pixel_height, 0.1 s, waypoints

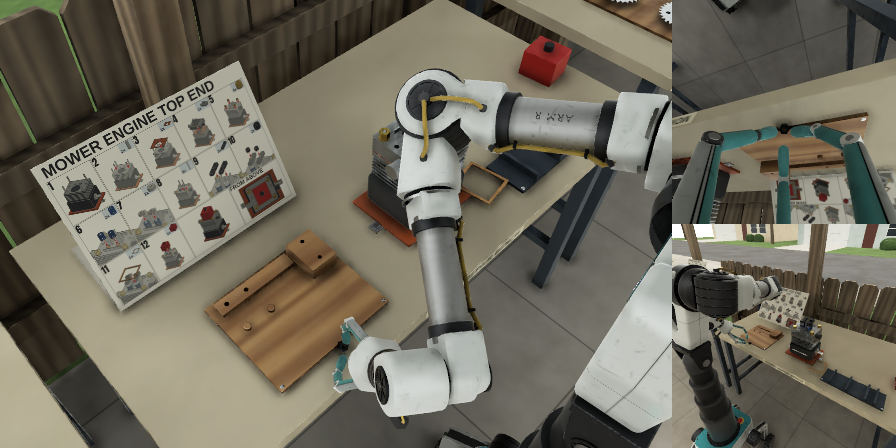R 23 975 497, -23 80 55, -96 -28 1, 22, tips 0 -17 200, 15 9 200, -15 8 200. Base. Camera 1024, 0 79 62, 100 0 0

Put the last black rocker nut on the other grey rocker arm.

R348349043500501500501t500500500i500500500m500501500 B500500500
